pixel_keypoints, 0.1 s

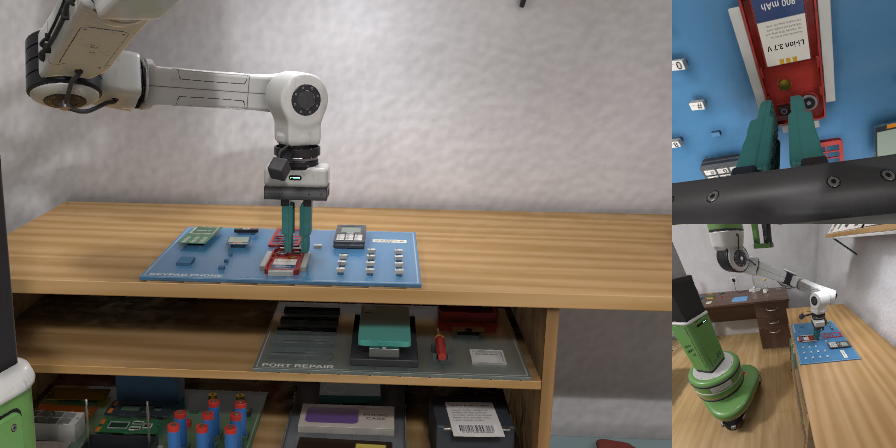R -60 30 1324, -1 97 23, -100 -3 7, 14. Base. Camera 366, 1 -97 -23

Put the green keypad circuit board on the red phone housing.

R461410500484526499436524501
